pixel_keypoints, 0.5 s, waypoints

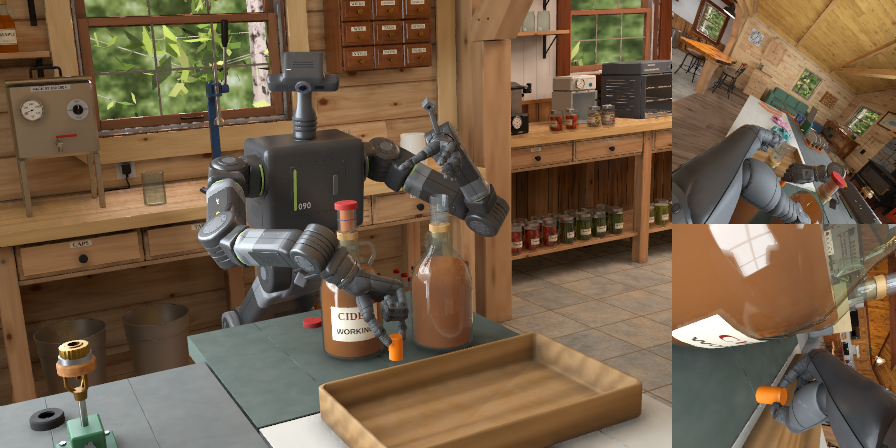R 108 208 1388, 37 90 -22, 78 -18 60, 10, tips 15 29 124, 15 64 125, 7 44 67, -10 40 59, -21 40 53. L 190 -128 1635, -68 47 -56, -64 -1 77, 96, tips 15 12 123, 21 -106 124, 4 -106 125, -13 -107 122, -28 -104 102. Base. Camera 1375, -6 -97 -22

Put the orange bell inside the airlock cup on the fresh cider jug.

R542486491565574494573571490t501508498i502493498m500501496r499502497l500501498 L618378500567414500605410500 B500500500
